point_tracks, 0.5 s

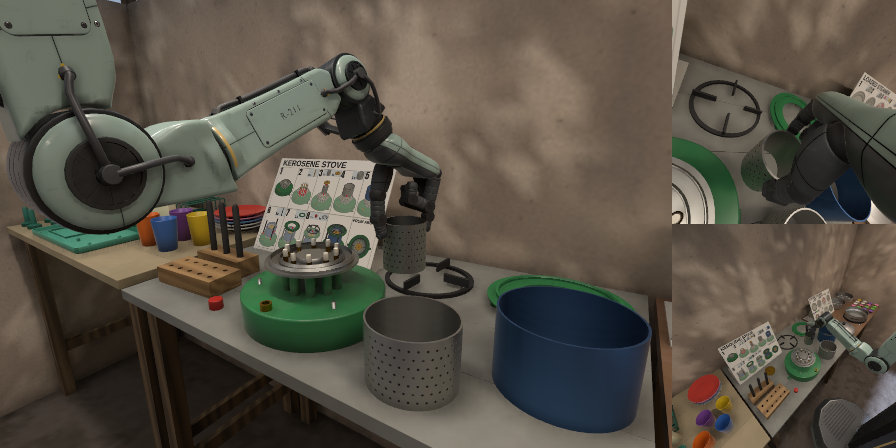R 120 3 663, 4 97 25, 92 -13 36, 46, tips 19 12 149, 20 100 150, 8 53 76, -14 51 68. Base. Camera 357, -3 -97 -25
0: (403.7, 155.1, 0.633)
1: (386.9, 227.0, 0.651)
2: (419.2, 222.0, 0.675)
3: (0.019, 0.012, 0.149)
4: (0.020, 0.100, 0.150)
5: (0.008, 0.053, 0.076)
6: (-0.014, 0.051, 0.068)
base: (0.000, 0.000, 0.000)

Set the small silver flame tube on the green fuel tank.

0: (338.2, 120.7, 0.647)
1: (327.0, 191.5, 0.667)
2: (353.0, 189.0, 0.686)
3: (0.020, 0.028, 0.148)
4: (0.021, 0.085, 0.149)
6: (-0.013, 0.051, 0.068)
